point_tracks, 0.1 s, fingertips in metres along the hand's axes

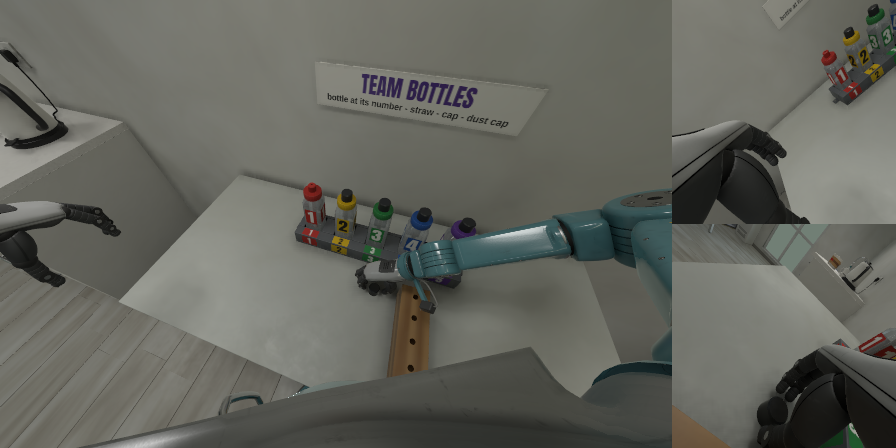R 107 176 621, 0 62 79, -94 -26 21, 42, tips 15 19 124, 21 75 125, 4 75 125. L -428 49 381, 0 62 79, -26 76 -60, 85, tips 15 3 124, 21 -97 125, 4 -97 125. Base. Camera 622, 0 -62 -78
0: (380.3, 266.5, 0.527)
1: (384.5, 290.2, 0.615)
2: (362.7, 283.1, 0.627)
3 thumb: (0.015, 0.019, 0.124)
4 index: (0.021, 0.075, 0.125)
5 middle: (0.004, 0.075, 0.125)
10: (0.4, 203.2, 0.287)
11: (52.1, 279.7, 0.350)
12: (110.0, 228.0, 0.412)
13 thumb: (0.015, 0.003, 0.124)
14 index: (0.021, -0.097, 0.125)
15 middle: (0.004, -0.097, 0.125)
base: (0.000, 0.000, 0.000)

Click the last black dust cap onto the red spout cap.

0: (380.6, 266.9, 0.528)
1: (383.2, 290.0, 0.617)
2: (364.5, 283.9, 0.628)
3 thumb: (0.015, 0.024, 0.124)
4 index: (0.021, 0.070, 0.125)
5 middle: (0.004, 0.070, 0.125)
10: (0.5, 203.2, 0.287)
11: (52.2, 279.7, 0.350)
12: (110.0, 228.0, 0.412)
13 thumb: (0.015, 0.003, 0.125)
